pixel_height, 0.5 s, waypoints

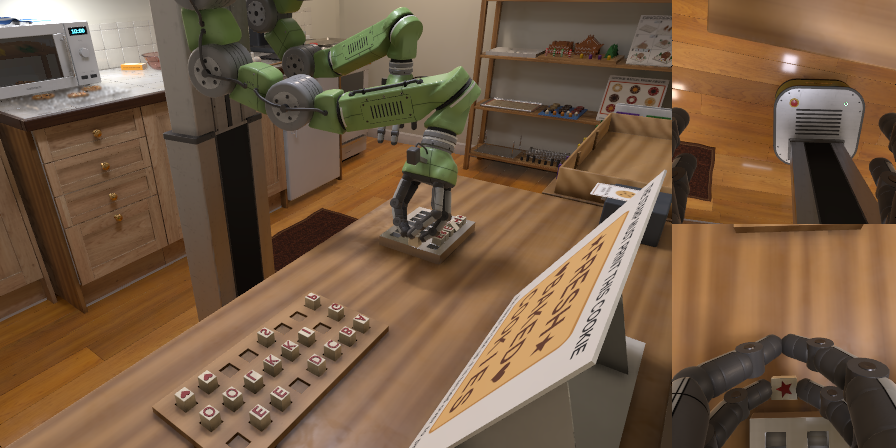R 130 403 751, -29 88 -38, -80 0 60, 0, tips 18 -8 146, 18 5 146, -18 16 147, -18 -16 147. L 158 359 1226, 0 100 0, -46 0 -89, 126, tips 18 74 147, 18 -74 147, -18 -74 147, -18 74 147. Base. Camera 486, -1 46 89, 100 2 0

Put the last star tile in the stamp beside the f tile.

R431224073501500499500t500503499i500495498m500493498r500507498 L397130127 B500500500
